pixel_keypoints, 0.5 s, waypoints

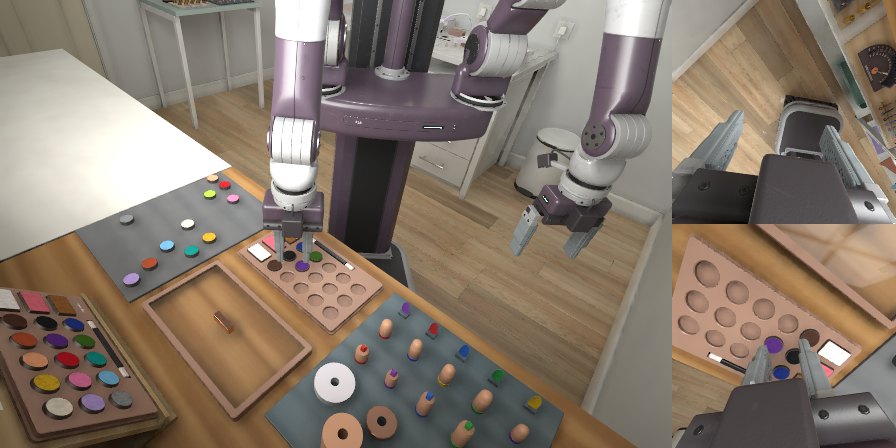R -76 51 661, -8 75 66, -100 -5 -7, 35. L 380 43 672, -8 75 65, -100 -5 -7, 94. Base. Camera 1265, 8 -75 -65

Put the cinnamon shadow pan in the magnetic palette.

R331439443363526450331523450 L739455500676532500735536500 B500500500
